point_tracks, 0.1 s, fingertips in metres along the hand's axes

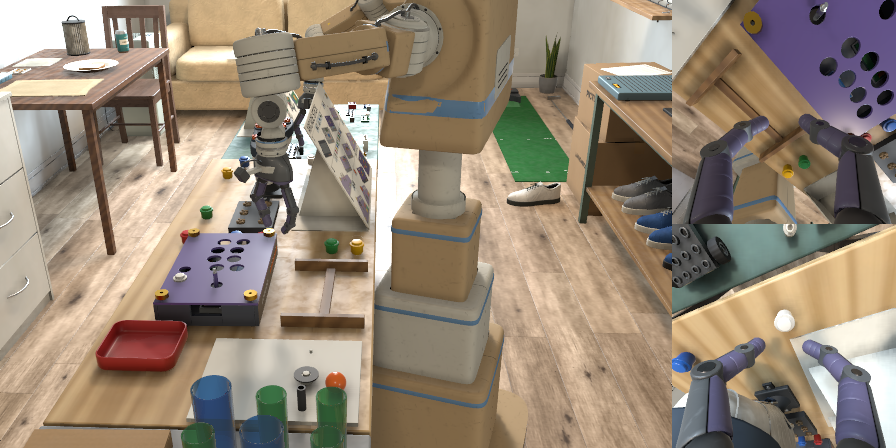R -78 -245 2112, -7 96 26, 89 17 -41, 40, tips 0 -28 146, 0 28 147. L -118 -1 1385, 2 91 42, -74 -28 62, 32, tips 0 24 146, 0 -24 147. Base. Camera 749, -2 -90 -43
0: (311.5, 101.2, 2.081)
1: (300.5, 140.3, 2.125)
2: (318.0, 142.8, 2.100)
3 thumb: (0.000, -0.028, 0.146)
4 index: (0.000, 0.028, 0.147)
10: (271.9, 165.0, 1.334)
11: (266.3, 218.7, 1.401)
12: (284.3, 226.0, 1.369)
13 thumb: (0.000, 0.024, 0.146)
14 index: (0.000, -0.024, 0.147)
base: (0.000, 0.000, 0.000)

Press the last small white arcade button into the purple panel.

0: (312.4, 108.4, 2.094)
1: (301.4, 147.1, 2.137)
2: (318.9, 149.6, 2.112)
3 thumb: (0.000, -0.029, 0.146)
10: (271.8, 165.1, 1.334)
11: (266.1, 218.8, 1.401)
12: (284.3, 226.1, 1.369)
14 index: (0.000, -0.025, 0.146)
